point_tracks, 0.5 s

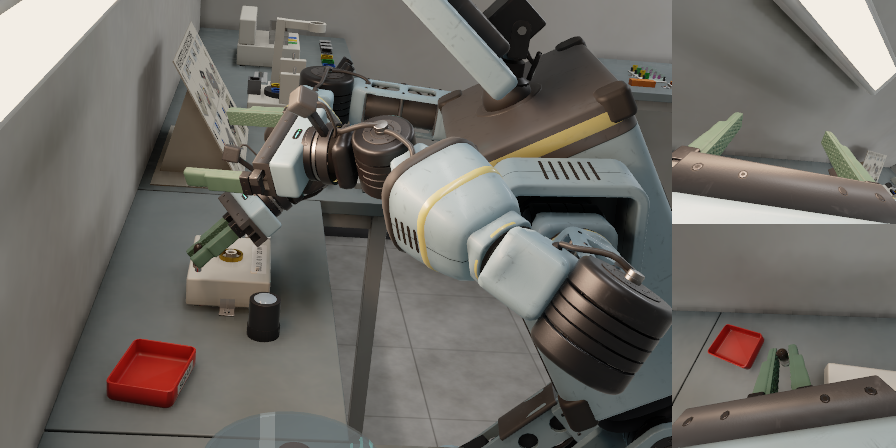R -200 45 1356, -76 65 -4, -38 -39 84, 14. L -138 -92 1091, -93 -9 35, 32 -65 69, 110. Camera 698, 9 -92 -38
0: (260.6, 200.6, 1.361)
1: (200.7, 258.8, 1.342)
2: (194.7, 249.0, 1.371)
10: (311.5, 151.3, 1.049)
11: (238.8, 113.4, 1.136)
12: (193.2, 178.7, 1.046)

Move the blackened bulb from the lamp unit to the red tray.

0: (233.3, 235.5, 1.270)
1: (169.3, 298.2, 1.246)
2: (164.2, 291.7, 1.262)
10: (311.6, 151.3, 1.049)
11: (239.0, 113.3, 1.136)
12: (193.3, 178.5, 1.046)
